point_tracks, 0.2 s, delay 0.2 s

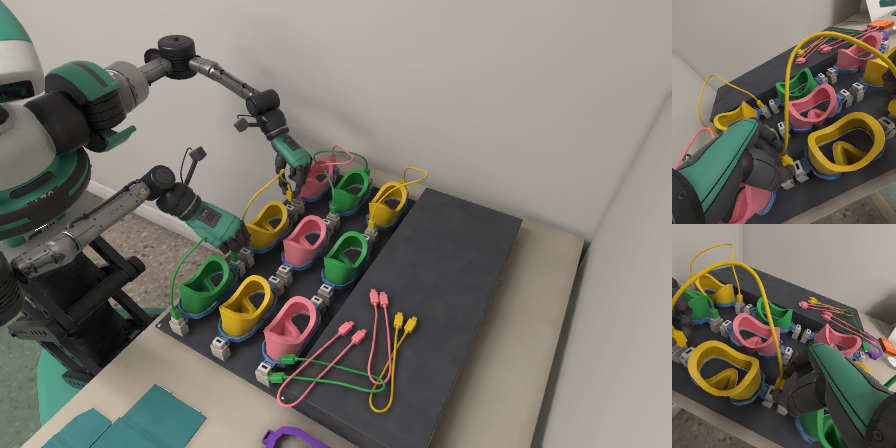R -212 36 1013, 17 48 86, 88 32 -35, 4, tips 16 34 124, 16 59 125, 6 45 63, -10 43 55, -22 42 51. L -114 -80 1137, -12 85 51, -86 -34 38, 3, tips 15 -34 124, 16 -60 125, 7 -45 63, -10 -43 56, -22 -42 51. Base. Camera 740, 0 -74 -67
0: (217.3, 212.2, 0.909)
1: (234.5, 237.6, 1.017)
2: (243.1, 241.1, 1.009)
3: (0.016, 0.034, 0.124)
4: (0.016, 0.059, 0.125)
5: (0.006, 0.045, 0.063)
6: (-0.010, 0.043, 0.055)
7: (-0.022, 0.042, 0.051)
10: (292.5, 145.3, 1.077)
11: (285.2, 189.3, 1.142)
12: (293.0, 192.3, 1.133)
13: (0.015, -0.034, 0.124)
14: (0.016, -0.060, 0.125)
15: (0.007, -0.045, 0.063)
16: (-0.010, -0.043, 0.056)
17: (-0.022, -0.042, 0.051)
base: (0.000, 0.000, 0.000)

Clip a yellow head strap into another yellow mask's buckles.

0: (220.3, 215.6, 0.921)
1: (238.3, 239.5, 1.029)
2: (245.5, 242.5, 1.022)
3: (0.017, 0.046, 0.120)
4: (0.018, 0.045, 0.121)
6: (-0.010, 0.044, 0.055)
10: (289.1, 151.5, 1.075)
11: (284.7, 194.7, 1.144)
12: (291.3, 197.2, 1.136)
13: (0.016, -0.047, 0.120)
14: (0.017, -0.048, 0.121)
17: (-0.022, -0.042, 0.052)
